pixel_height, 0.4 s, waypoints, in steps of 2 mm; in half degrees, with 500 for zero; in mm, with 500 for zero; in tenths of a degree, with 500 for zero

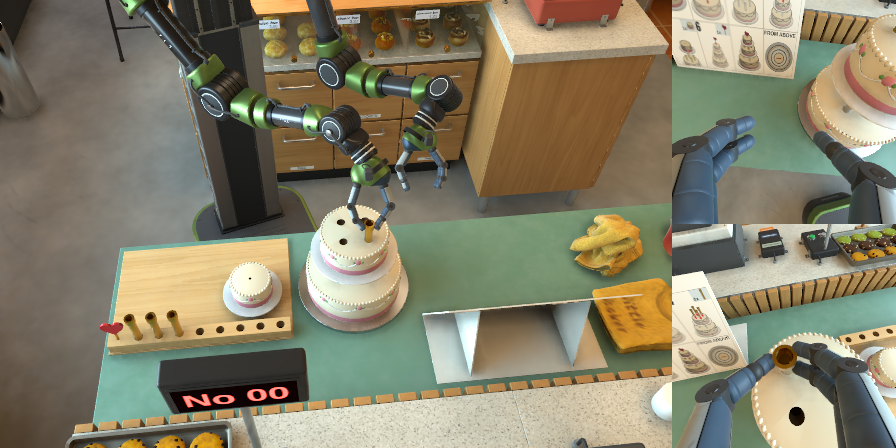R 69 1080 880, -2 70 -71, -100 0 3, 16, tips 0 -17 145, 12 17 147, -12 15 146. L 214 1152 1069, 7 74 -66, -99 0 -11, 64, tips 0 41 146, 12 -40 147, -12 -40 147. Base. Camera 2169, -1 78 63, 100 1 0

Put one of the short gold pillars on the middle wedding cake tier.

R369225540500500500485t500504499i500495499m500497499 L421183508500500500499t500500500i500500500m500500500 B500500500
